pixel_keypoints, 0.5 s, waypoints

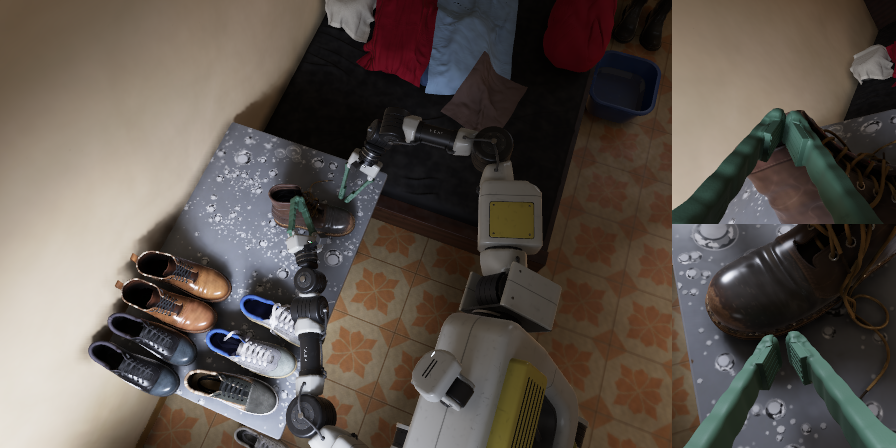R 31 -91 1638, -43 72 55, -85 -53 3, 6. L -115 -69 1489, -17 -92 34, 72 12 69, 0. Camera 1540, -4 -38 -93

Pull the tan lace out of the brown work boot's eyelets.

R512414496500455506490448499 L467522505464468509456466504
